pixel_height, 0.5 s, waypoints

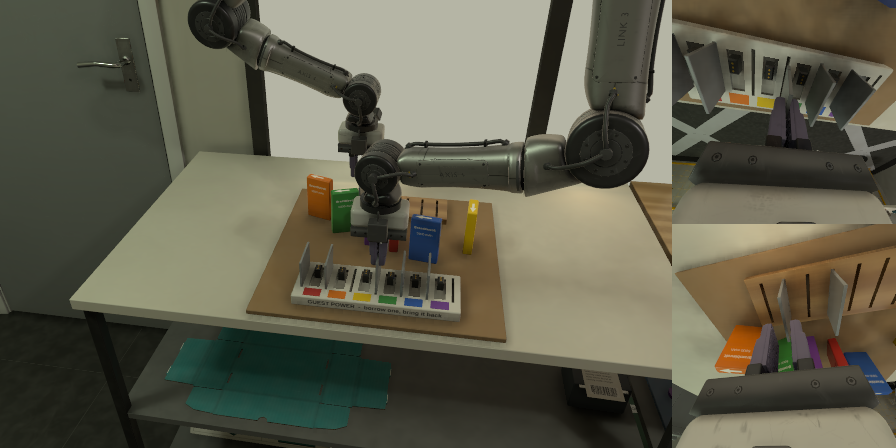R 49 580 1131, 0 100 0, 98 0 -18, 18. L 70 589 818, 0 100 0, 99 0 -17, 3. Base. Camera 692, -1 54 84, 100 1 0

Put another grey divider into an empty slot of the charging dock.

R361172102500500500500 L378253101500500500497 B500500500
